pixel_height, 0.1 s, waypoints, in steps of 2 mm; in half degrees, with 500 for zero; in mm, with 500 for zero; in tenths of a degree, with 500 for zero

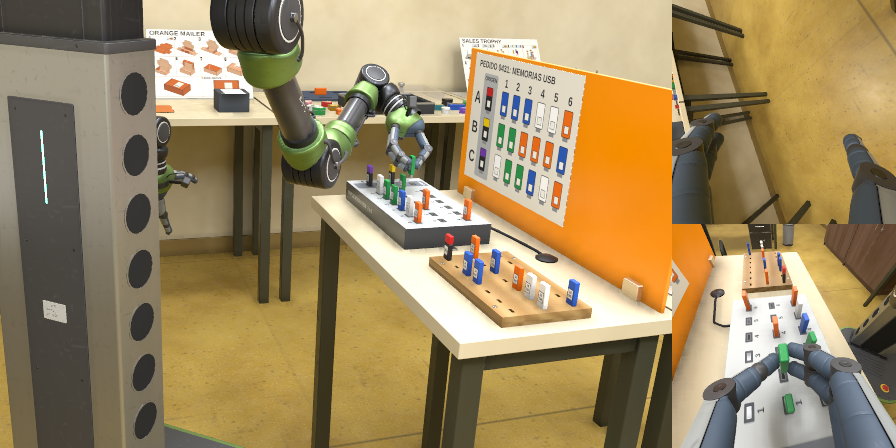R 185 380 1608, 10 62 -78, -98 -9 -20, 5, tips 0 -12 145, 12 10 146, -12 10 146. L -372 563 1813, 27 69 67, -26 72 -64, 126, tips 0 75 145, 12 -74 147, -12 -74 147. Base. Camera 1263, 2 31 95, 100 -5 0

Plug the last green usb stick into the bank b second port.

R410172429501501501495t500507497i500494498m500494498 L178202350499500501500 B500500500
